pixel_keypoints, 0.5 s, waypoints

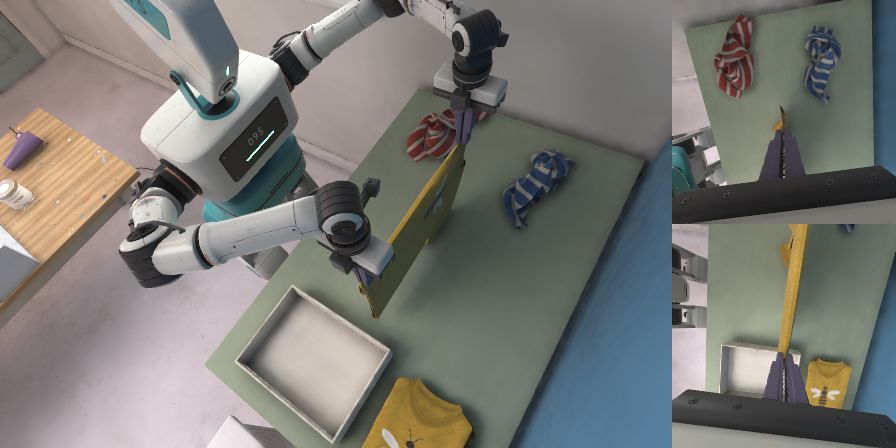R 57 103 771, 20 48 85, 79 44 -43, 4. L 284 -194 890, 19 49 85, 79 44 -43, 4. Base. Camera 1004, -20 -49 -85

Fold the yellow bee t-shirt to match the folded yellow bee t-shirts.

R540567525540597523552608519 L646338520643396520636392516 B500500500
